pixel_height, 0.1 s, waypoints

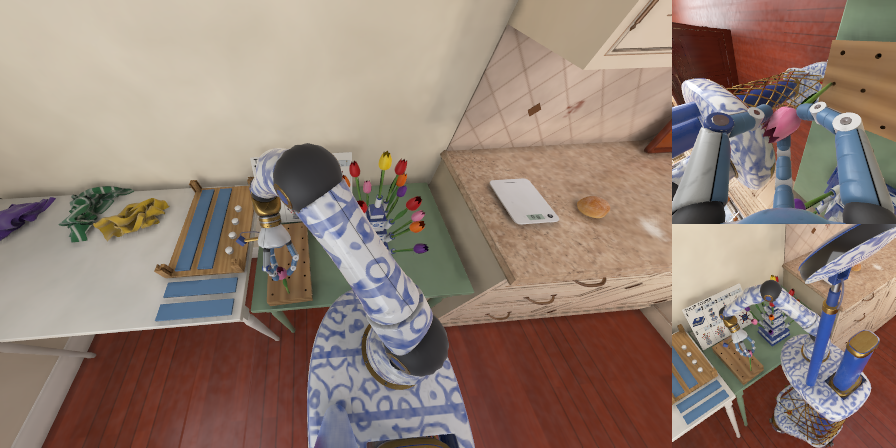R -166 636 263, 11 77 -63, 37 55 75, 32, tips 0 -24 146, 22 13 147, -20 11 146. Base. Camera 866, 0 82 57, 100 0 0

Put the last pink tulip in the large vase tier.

R279269244499499500485t500506498i492495497m507497497 B500500500
